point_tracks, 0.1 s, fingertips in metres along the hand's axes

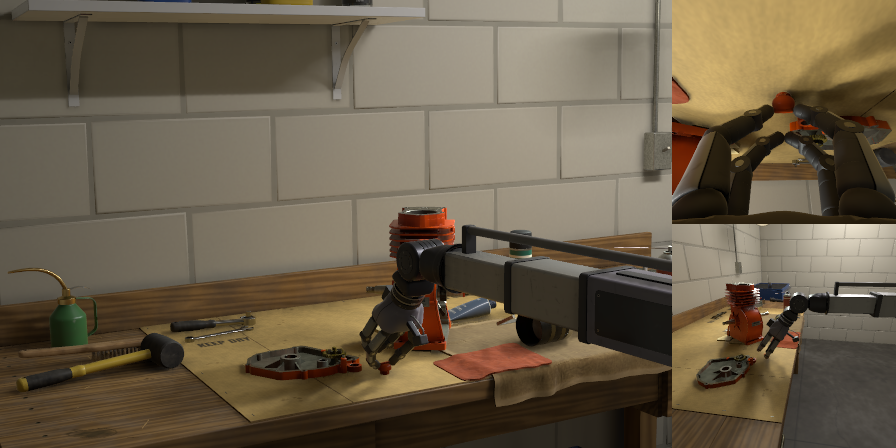R 86 249 1780, -27 75 60, -86 9 -50, 21, tips 18 -18 146, 18 19 146, -18 8 147, -18 -7 147. Camera 531, -2 -99 -14
0: (399.2, 309.2, 1.708)
1: (388.7, 351.4, 1.791)
2: (370.7, 354.8, 1.770)
3 thumb: (0.018, -0.018, 0.146)
4 index: (0.018, 0.019, 0.146)
5 middle: (-0.018, 0.008, 0.147)
6 ring: (-0.018, -0.007, 0.147)

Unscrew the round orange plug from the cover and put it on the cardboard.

0: (399.1, 309.2, 1.708)
1: (390.0, 351.1, 1.792)
2: (369.4, 355.1, 1.768)
3 thumb: (0.018, -0.022, 0.146)
4 index: (0.018, 0.023, 0.146)
5 middle: (-0.018, 0.012, 0.147)
6 ring: (-0.018, -0.011, 0.147)
